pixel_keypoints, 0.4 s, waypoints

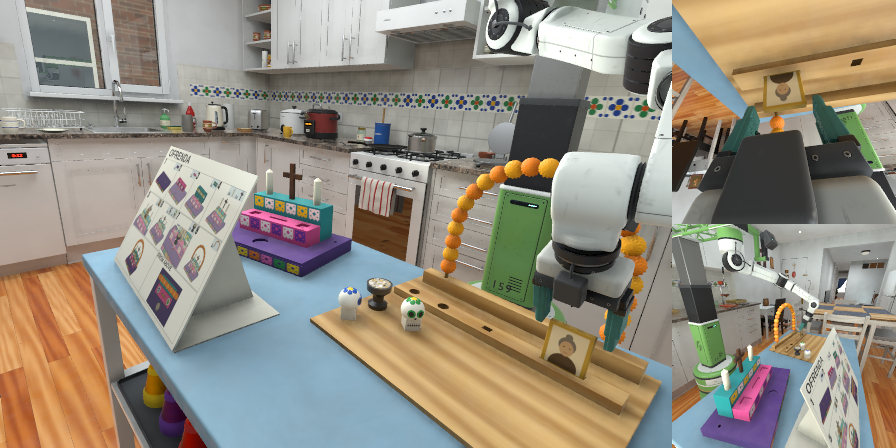R 343 143 524, 25 82 51, -64 -26 73, 78. Base. Camera 375, 6 -95 -30

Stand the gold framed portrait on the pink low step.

R740573515772693514698644512 B500500500
